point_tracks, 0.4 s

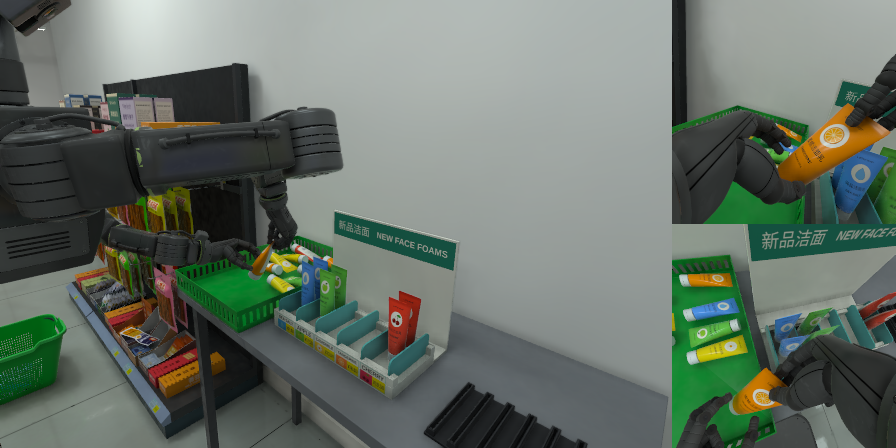R -157 47 926, -51 70 51, 85 52 14, 3, tips 13 31 105, 19 47 105, 5 46 106, -8 33 50, -18 33 45. L -219 98 972, 84 52 13, -16 47 -87, 42, tips 11 -11 104, 20 -66 106, 5 -65 106, -8 -35 47, -18 -35 43. Base. Camera 535, 1 -96 -28
0: (294.3, 207.3, 0.866)
1: (268.8, 239.1, 0.925)
2: (276.8, 243.8, 0.928)
3: (0.013, 0.031, 0.105)
4: (0.019, 0.047, 0.105)
5: (0.005, 0.046, 0.106)
6: (-0.008, 0.033, 0.050)
7: (-0.018, 0.033, 0.045)
10: (212.0, 236.5, 0.956)
11: (248.0, 266.6, 0.945)
12: (256.2, 253.6, 0.998)
13: (0.011, -0.011, 0.104)
14: (0.020, -0.066, 0.106)
15: (0.005, -0.065, 0.106)
16: (-0.008, -0.035, 0.047)
17: (-0.018, -0.035, 0.043)
base: (0.000, 0.000, 0.000)

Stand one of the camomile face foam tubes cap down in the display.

0: (304.7, 205.2, 0.849)
1: (280.7, 242.0, 0.902)
2: (288.2, 245.2, 0.906)
3: (0.015, 0.048, 0.099)
4: (0.018, 0.040, 0.102)
5: (0.005, 0.037, 0.102)
6: (-0.008, 0.034, 0.048)
7: (-0.018, 0.034, 0.043)
10: (220.7, 226.4, 0.989)
11: (247.0, 264.2, 0.982)
12: (258.1, 251.3, 1.036)
13: (0.012, -0.010, 0.104)
14: (0.020, -0.068, 0.105)
15: (0.005, -0.068, 0.105)
16: (-0.008, -0.035, 0.054)
17: (-0.017, -0.033, 0.048)
